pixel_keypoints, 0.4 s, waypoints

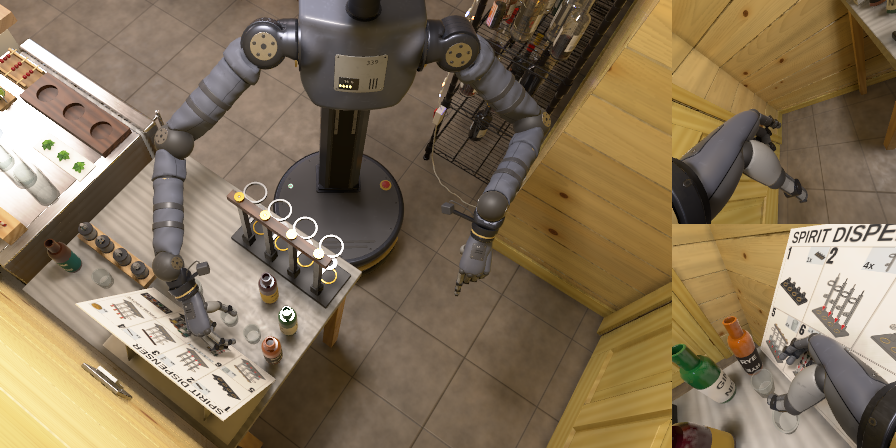R -263 258 1376, 63 35 69, -4 91 -42, 56, tips 15 11 124, 24 82 125, 6 82 125, -10 40 67, -21 39 60. L 328 126 1456, -4 41 91, 23 -88 41, 72, tips 15 12 123, 15 -106 124, 6 -44 74, -10 -40 66, -21 -39 60. Base. Camera 1463, 4 -42 -91

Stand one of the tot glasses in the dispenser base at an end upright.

R378645536416642532412682535t500500500i500500500m500500500r499500500l500500500 L634545500625548499620592501t500500500i500499500m500500501r500500500l500500500 B500500500
